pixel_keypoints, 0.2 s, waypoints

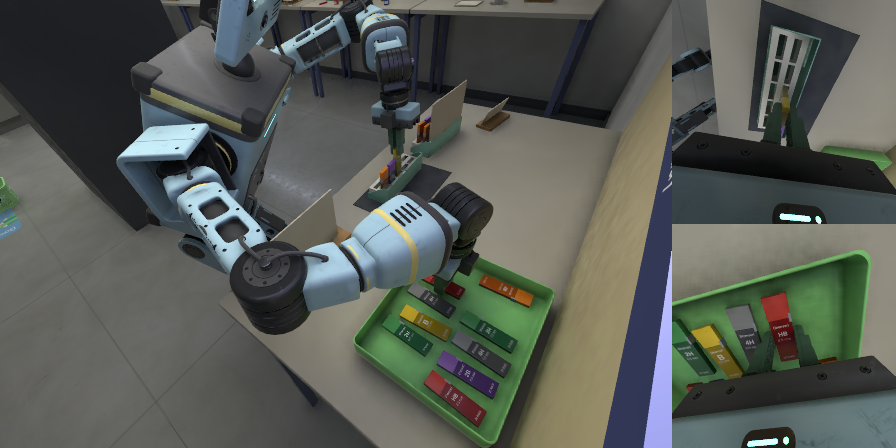R 224 121 631, 13 68 72, 64 -61 47, 28. L 164 -200 816, 17 76 62, 77 30 -57, 8. Base. Camera 582, -13 -68 -72

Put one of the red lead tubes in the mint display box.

R615531500602596502610575497 L560334493564398509557396502
